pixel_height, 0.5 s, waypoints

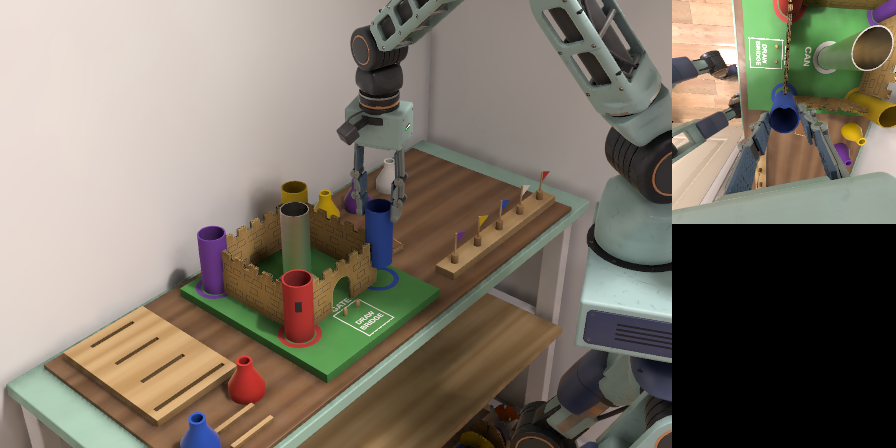R 56 807 1328, 0 100 0, -92 0 39, 46. Base. Camera 986, -1 54 84, 100 2 0

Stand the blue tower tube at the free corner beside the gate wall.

R378210166501500501497
